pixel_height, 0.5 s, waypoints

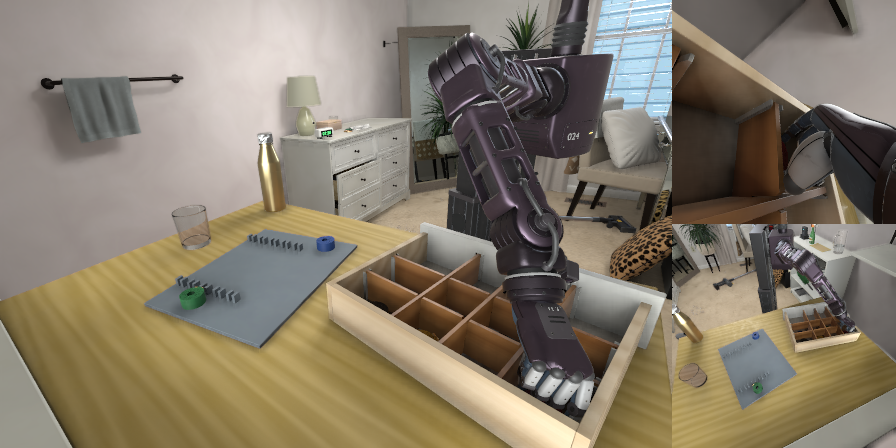R 213 356 277, -22 97 -9, 14 -6 -99, 30, tips 15 10 104, 14 67 106, 5 37 53, -9 36 47, -18 35 43. Base. Camera 391, -3 39 92, 100 7 0

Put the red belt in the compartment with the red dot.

R546380070499501501509t499491499i500508499m500500501r501499500l501499501 B500500500
